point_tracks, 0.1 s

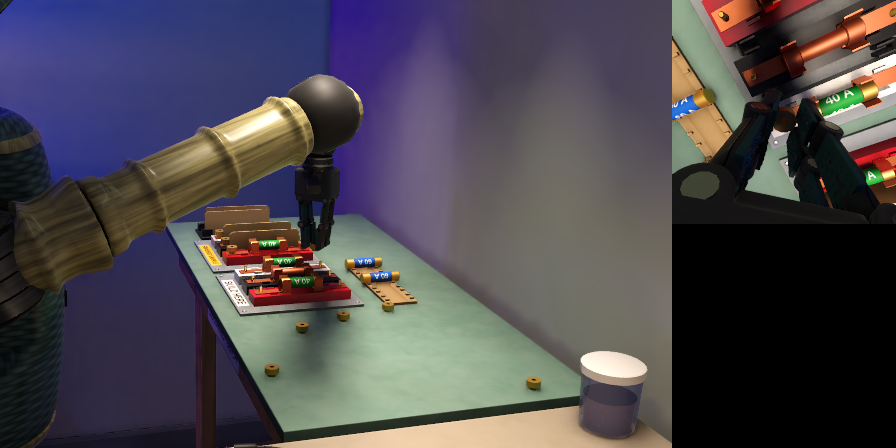R -42 29 1916, -4 97 25, -93 -12 36, 19. Base. Camera 621, 3 -97 -26
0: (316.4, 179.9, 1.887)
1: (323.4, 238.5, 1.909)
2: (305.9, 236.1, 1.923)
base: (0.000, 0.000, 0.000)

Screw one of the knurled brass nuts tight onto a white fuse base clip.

0: (319.0, 186.1, 1.911)
1: (325.4, 243.4, 1.937)
2: (310.4, 241.6, 1.947)
